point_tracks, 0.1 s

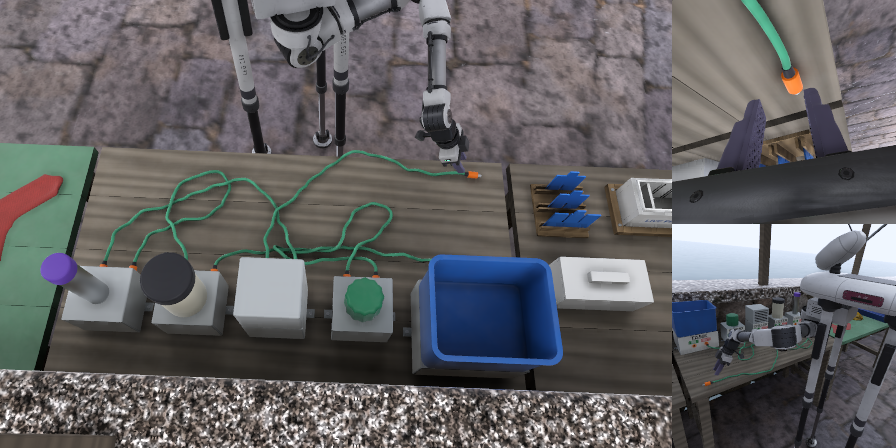R 369 -180 1458, 48 43 77, 20 -90 38, 34. Base. Camera 2139, 2 -40 -92
0: (447.9, 139.2, 1.366)
1: (459.3, 169.9, 1.447)
2: (461.2, 154.2, 1.468)
base: (0.000, 0.000, 0.000)

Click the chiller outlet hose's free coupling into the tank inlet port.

0: (451.5, 138.7, 1.373)
1: (463.4, 168.8, 1.454)
2: (464.6, 153.1, 1.475)
